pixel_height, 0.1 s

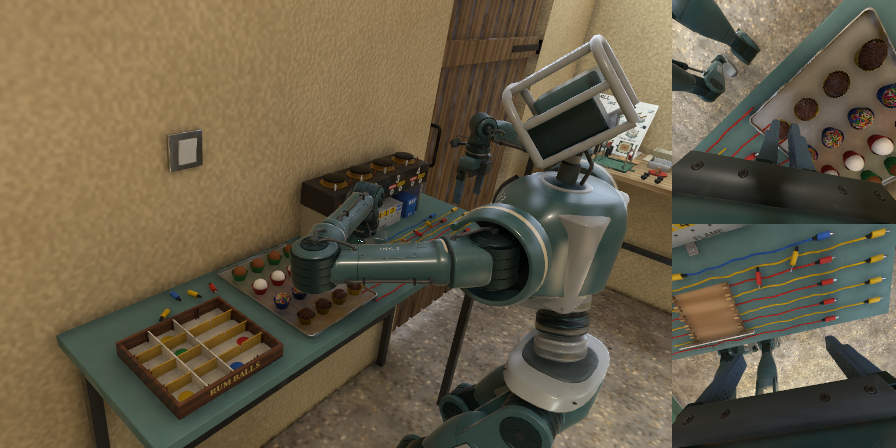R 444 554 1365, 1 100 0, 67 -1 74, 110. L 114 654 1034, -1 100 0, -99 -1 12, 14. Base. Camera 731, 4 45 89, 100 -10 0

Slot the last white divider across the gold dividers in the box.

R466193177500500500500 L374266077500518499500 B500500500
